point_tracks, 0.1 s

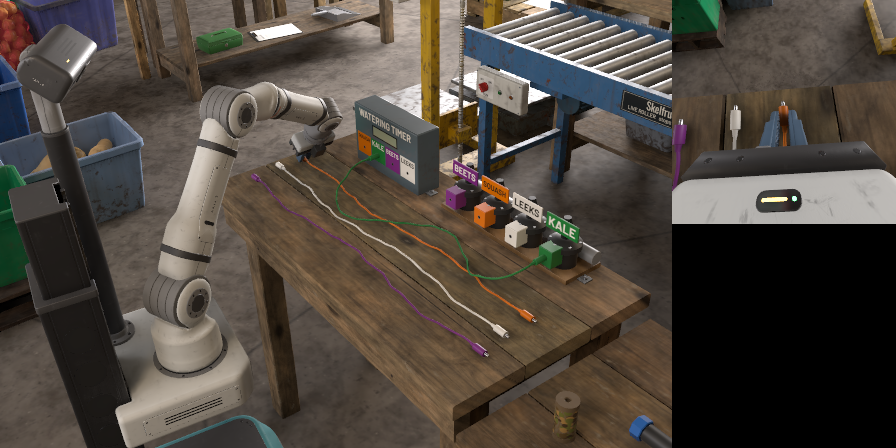R -89 -188 2116, -28 39 88, 84 -35 42, 13. Base. Camera 1834, -7 -84 -54
0: (313.9, 133.8, 2.010)
1: (297.7, 157.0, 2.109)
2: (307.7, 153.3, 2.122)
base: (0.000, 0.000, 0.000)

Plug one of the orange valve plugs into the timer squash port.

0: (313.2, 127.6, 1.994)
1: (300.4, 149.9, 2.098)
2: (306.9, 147.8, 2.105)
